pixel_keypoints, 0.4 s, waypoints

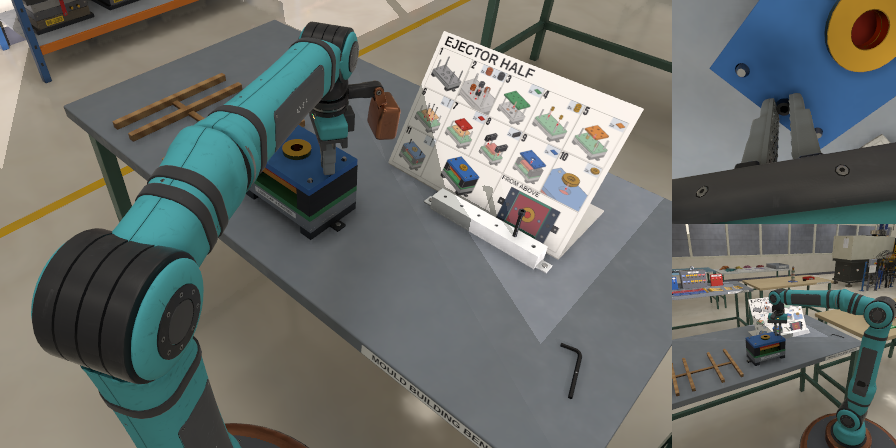R -15 -110 1061, -1 72 69, -22 -67 71, 12. Base. Camera 793, 1 -72 -69

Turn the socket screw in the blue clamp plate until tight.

R491327500489415504492405496 B500500500
